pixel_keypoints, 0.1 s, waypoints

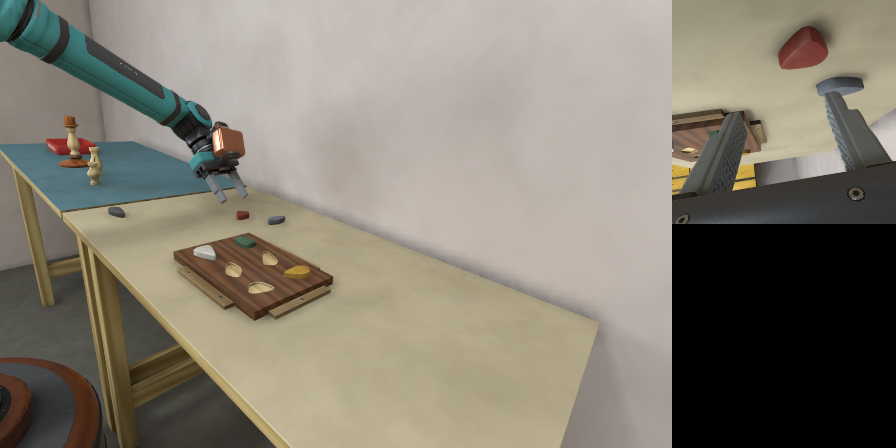R -264 -74 901, 51 86 -7, 52 -24 82, 60. Camera 327, 9 -94 -34

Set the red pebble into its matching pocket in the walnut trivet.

R376400527388461531410453530
